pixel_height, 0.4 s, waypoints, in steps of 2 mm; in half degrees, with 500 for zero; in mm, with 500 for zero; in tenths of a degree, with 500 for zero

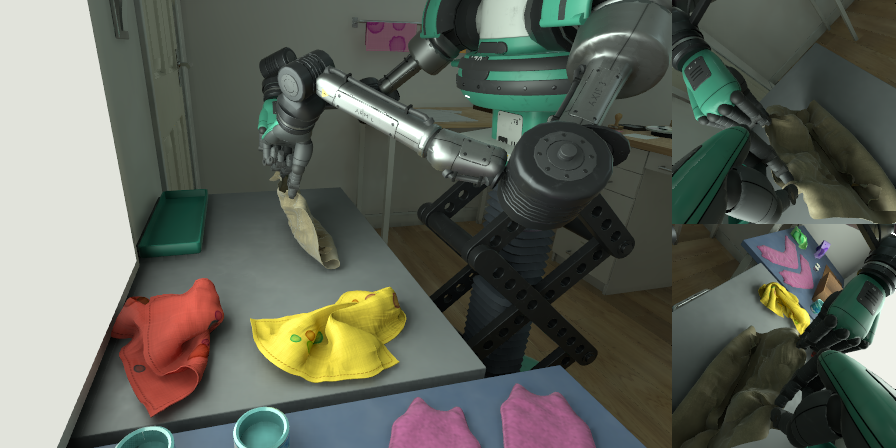R -104 226 807, -14 99 -2, 25 1 -97, 0, tips 16 40 123, 17 54 124, 6 45 63, -10 43 56, -22 42 51. L -74 228 688, -13 99 -3, 24 0 -97, 0, tips 16 -38 123, 17 -53 124, 7 -45 63, -11 -43 56, -22 -42 51. Base. Camera 1089, 1 39 92, 100 -2 0

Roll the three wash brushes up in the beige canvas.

R297167433499500506500t500510496i502490496m500499500r500500501l501500501 L308186432498500506500t501490496i501510496m500500500r500500500l501500501 B500500500
